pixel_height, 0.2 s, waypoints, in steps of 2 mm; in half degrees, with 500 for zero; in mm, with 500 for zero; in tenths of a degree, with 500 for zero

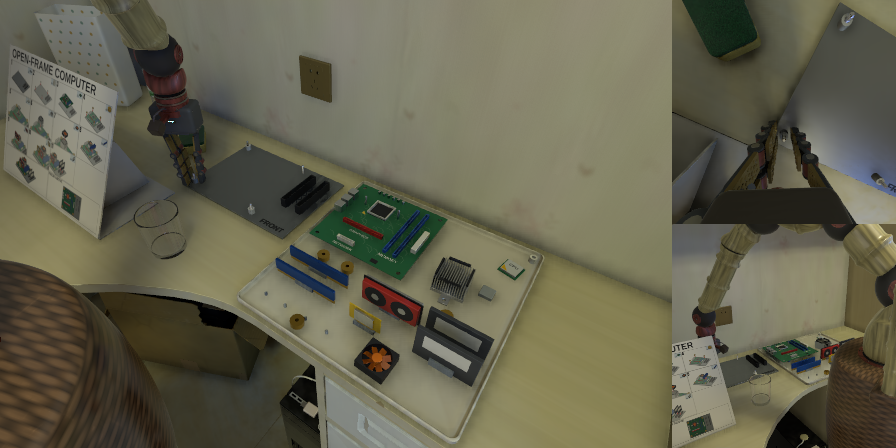R -336 569 787, 0 100 -1, 99 0 -12, 21. Base. Camera 1379, 0 68 73, 100 0 0

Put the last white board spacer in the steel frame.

R192169410 B500500500
